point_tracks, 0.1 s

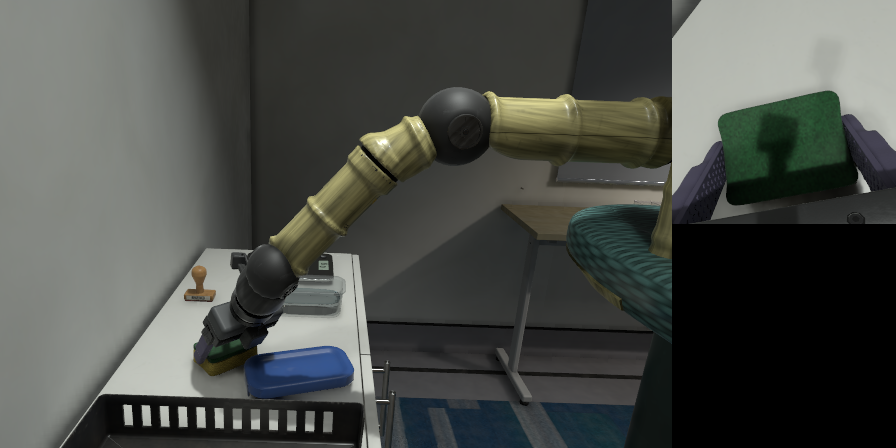R -187 207 833, -44 63 64, 73 -16 66, 85. Camera 479, 4 -95 -30
0: (248.3, 308.2, 0.756)
1: (196.5, 355.5, 0.798)
2: (251.1, 335.2, 0.868)

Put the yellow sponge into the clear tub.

0: (248.3, 308.6, 0.756)
1: (196.9, 355.8, 0.798)
2: (250.9, 335.6, 0.868)
